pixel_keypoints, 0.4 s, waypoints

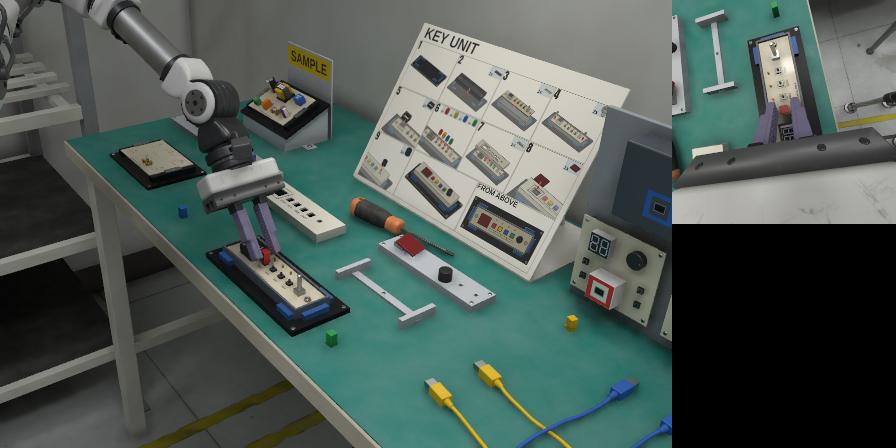R -102 35 1064, 35 94 -4, -81 28 -52, 19. Base. Camera 602, 2 -87 -49

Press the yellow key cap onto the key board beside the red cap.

R399413498440523499414537496 B500500500
